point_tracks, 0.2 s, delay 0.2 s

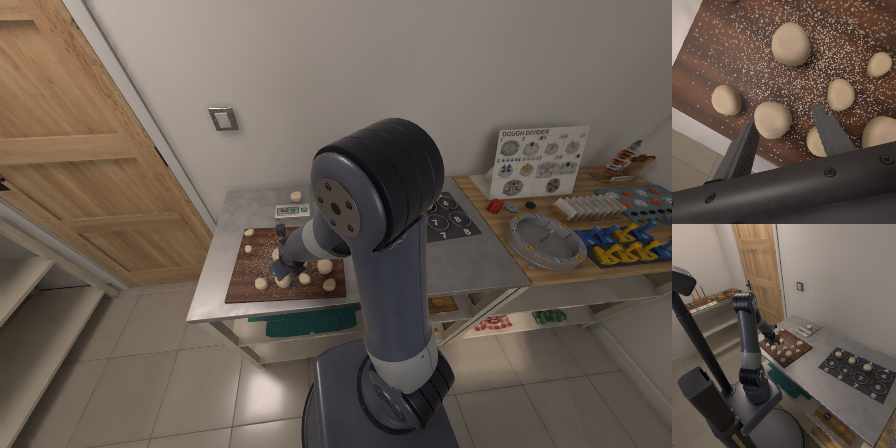R -154 139 705, -30 38 87, 69 -55 47, 58. Base. Head -10 48. Camera 707, 0 -67 -74
0: (290.8, 257.9, 0.600)
1: (275.9, 275.5, 0.686)
2: (295.6, 259.6, 0.723)
base: (0.000, 0.000, 0.000)
head: (-0.176, 0.839)

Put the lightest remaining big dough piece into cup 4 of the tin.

0: (283.4, 261.8, 0.593)
1: (269.0, 279.1, 0.679)
2: (289.3, 262.9, 0.716)
